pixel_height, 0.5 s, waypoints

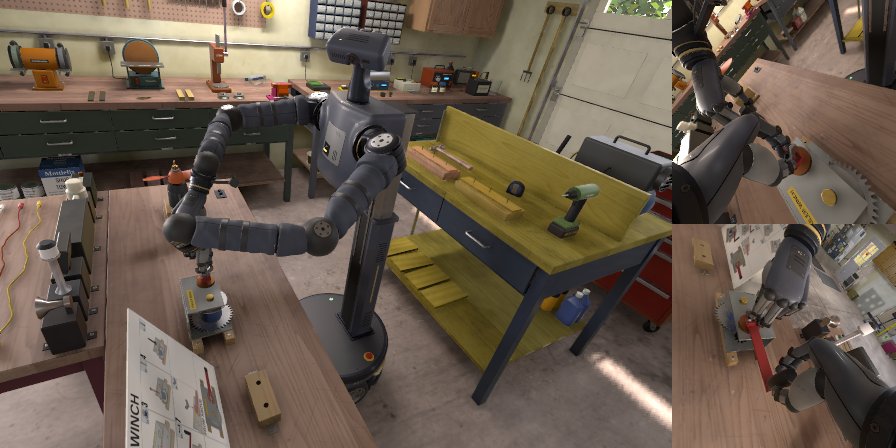R -346 668 900, 0 100 0, -32 0 -95, 18, tips 15 30 124, 24 63 125, 6 63 125, -10 42 56, -22 42 51. L -284 679 777, 1 100 -2, 11 -2 -99, 10, tips 16 -32 124, 24 -58 126, 6 -57 125, -10 -43 56, -22 -42 51. Base. Camera 821, 6 54 84, 99 -11 0

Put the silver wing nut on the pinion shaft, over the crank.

R195236156500500500484t502518494i499490496m499490496r500501500l501499501 L203263163500494501508t501505500i500495500m500495501r500501500l501500500 B500500500
